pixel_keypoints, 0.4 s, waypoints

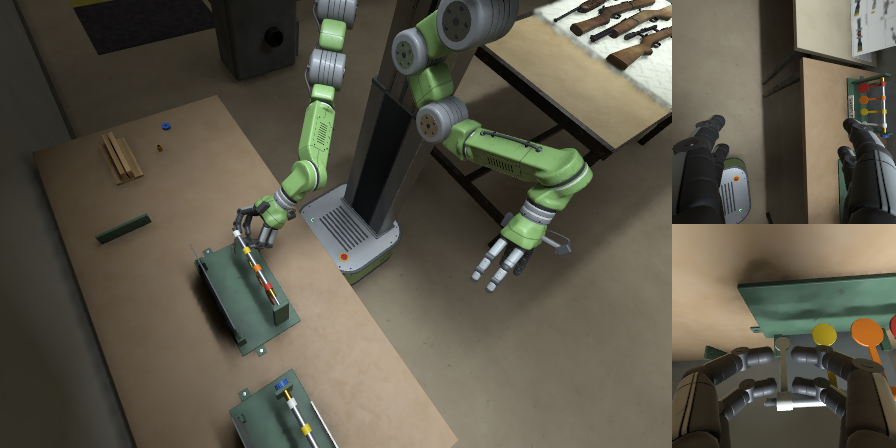R -250 42 941, -72 65 24, 54 75 -39, 16, tips 19 -17 129, 18 15 129, -18 16 130, -18 -16 129. L 367 112 788, -27 84 48, -73 15 -67, 126, tips 18 74 147, 18 -74 147, -18 -74 147, -18 74 147. Base. Camera 948, 12 -50 -86

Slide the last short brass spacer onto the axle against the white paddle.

R437478500404512502411531499t500498501i500505501m500504501r500496500 L688507500645584500672561500
